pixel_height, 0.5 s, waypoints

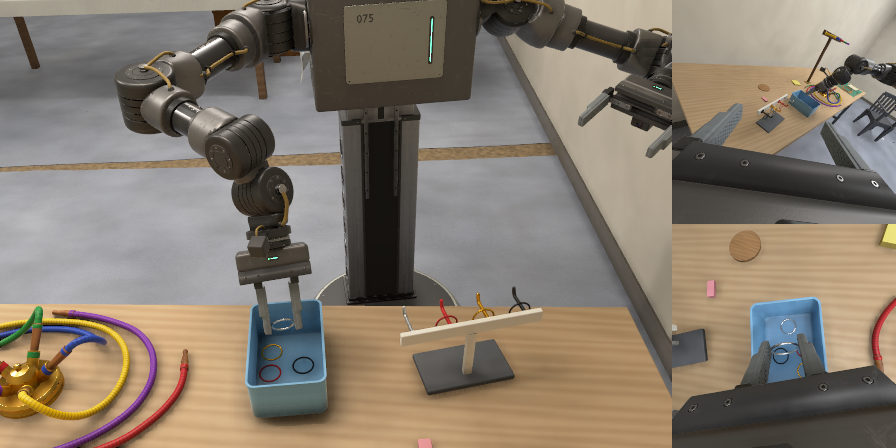R -114 660 665, 10 85 -52, -98 0 -20, 37. L 439 458 871, -75 24 -62, -65 -12 75, 110. Camera 786, -3 58 81, 100 5 0

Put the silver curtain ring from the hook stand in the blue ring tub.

R283336099506500501490 L617132327
